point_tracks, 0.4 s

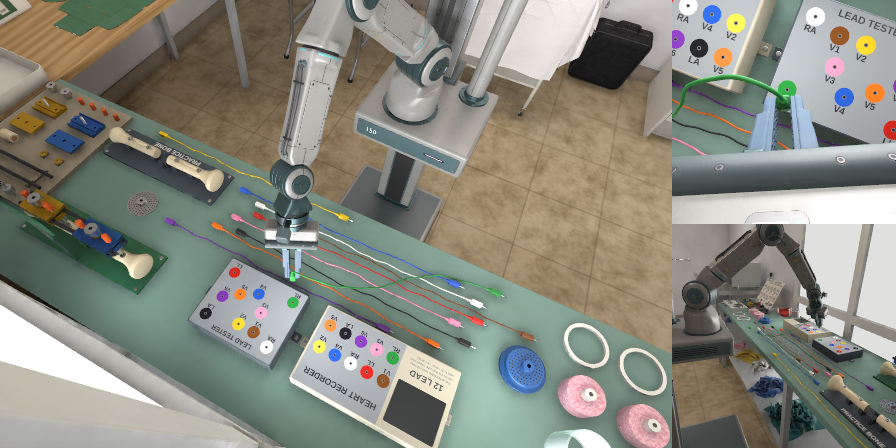R -98 106 860, -5 88 47, -100 -4 -2, 12. Base. Camera 958, 5 -51 -86
0: (291.2, 223.5, 0.803)
1: (298.7, 270.6, 0.861)
2: (284.5, 270.1, 0.860)
base: (0.000, 0.000, 0.000)

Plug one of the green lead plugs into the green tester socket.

0: (294.9, 244.1, 0.841)
1: (298.6, 289.0, 0.894)
2: (290.0, 288.5, 0.894)
